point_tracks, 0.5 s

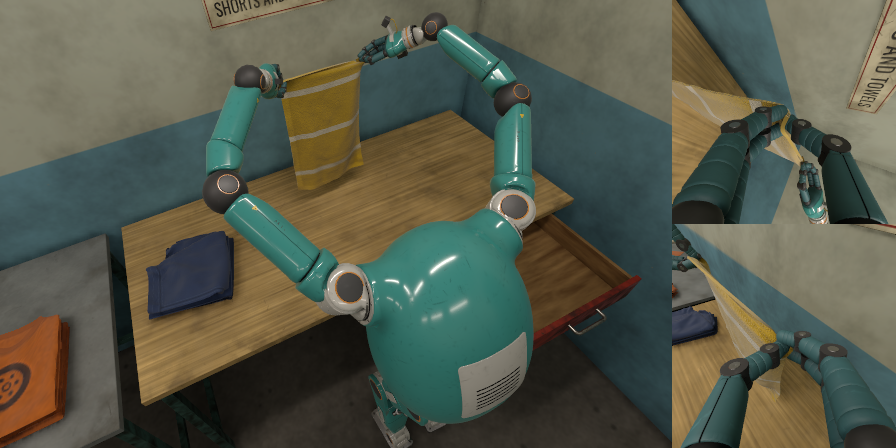R 87 -525 1198, -80 11 58, 25 -83 51, 0, tips 0 -2 145, 12 0 145, -12 9 148. L -167 -421 1127, 17 -33 93, 1 -94 -34, 0, tips 0 6 146, 12 -4 148, -12 -5 147. Base. Camera 1871, -8 -67 -73
0: (396.7, 41.9, 1.128)
1: (361.9, 58.7, 1.193)
2: (363.3, 54.9, 1.203)
3: (0.000, -0.002, 0.145)
4: (0.012, 0.000, 0.145)
5: (-0.012, 0.009, 0.148)
10: (265.1, 80.6, 1.015)
11: (278.8, 77.5, 1.123)
12: (279.1, 84.7, 1.130)
13: (0.000, 0.006, 0.146)
14: (0.012, -0.004, 0.148)
15: (-0.012, -0.005, 0.147)
base: (0.000, 0.000, 0.000)

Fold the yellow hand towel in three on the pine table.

0: (397.2, 51.0, 1.147)
1: (363.2, 68.8, 1.212)
2: (364.3, 65.1, 1.222)
3: (0.000, 0.020, 0.131)
4: (0.012, -0.012, 0.138)
5: (-0.012, -0.012, 0.138)
10: (266.9, 89.1, 1.033)
11: (281.3, 87.6, 1.143)
12: (281.8, 94.6, 1.149)
13: (0.000, -0.020, 0.131)
14: (0.012, 0.017, 0.136)
15: (-0.012, 0.016, 0.137)
